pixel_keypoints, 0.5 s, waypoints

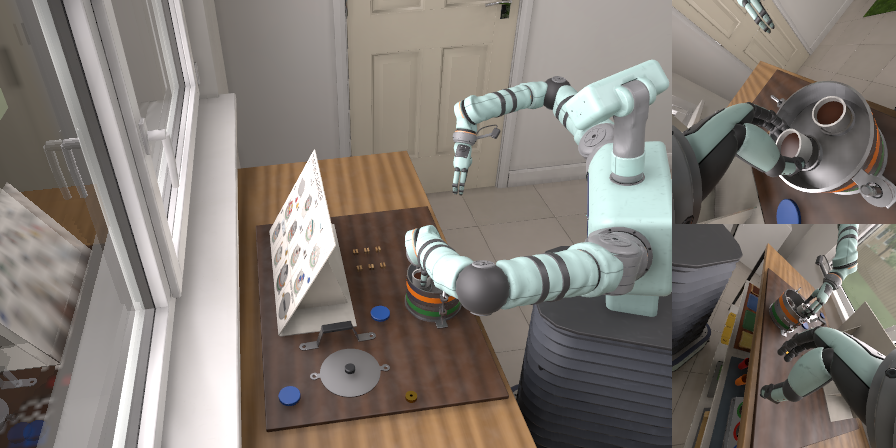R 348 -108 1753, 4 80 61, -38 57 -73, 48, tips 13 9 105, 20 69 106, 5 69 105. L 211 126 1547, 4 79 61, 0 61 -79, 37, tips 13 -14 104, 20 -64 105, 6 -64 105. Base. Camera 1954, -4 -79 -61

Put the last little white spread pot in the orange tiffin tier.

R627385500626430502620451498t500500500m500500500 L588520500585586505584567497t501489498i499505499m500506499 B500500500
